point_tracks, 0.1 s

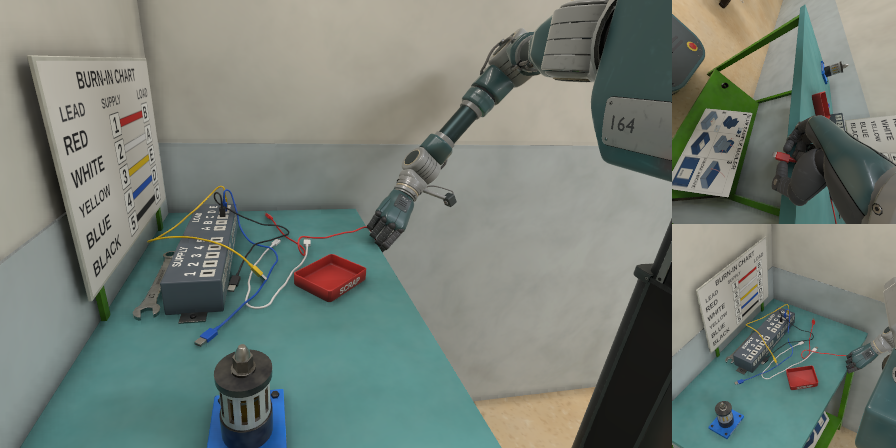R 100 57 902, -50 77 41, -20 36 -91, 7, tips 17 32 106, 18 62 108, 6 44 76, -10 40 66, -21 39 60. Base. Camera 1194, 4 -92 -39
0: (406.4, 207.2, 0.853)
1: (377.9, 244.6, 0.914)
2: (376.8, 249.2, 0.890)
3: (0.017, 0.032, 0.106)
4: (0.018, 0.062, 0.108)
5: (0.006, 0.044, 0.076)
6: (-0.010, 0.040, 0.066)
7: (-0.021, 0.039, 0.060)
base: (0.000, 0.000, 0.000)

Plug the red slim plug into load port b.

0: (405.5, 207.4, 0.853)
1: (377.0, 245.2, 0.912)
2: (376.1, 248.9, 0.893)
3: (0.017, 0.036, 0.106)
4: (0.018, 0.058, 0.108)
5: (0.006, 0.044, 0.074)
6: (-0.010, 0.040, 0.067)
7: (-0.021, 0.039, 0.059)
